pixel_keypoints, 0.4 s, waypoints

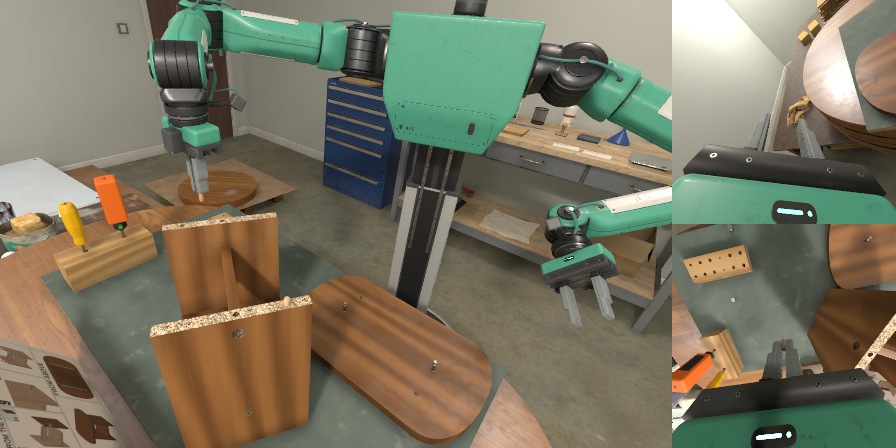R -257 -74 661, -6 85 53, 75 38 -53, 6. L 437 156 600, -22 73 -65, -56 45 70, 40. Base. Camera 772, 6 -85 -53

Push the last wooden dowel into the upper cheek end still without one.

R336322332347432348354438351 L736551499733640499771627499 B500500500
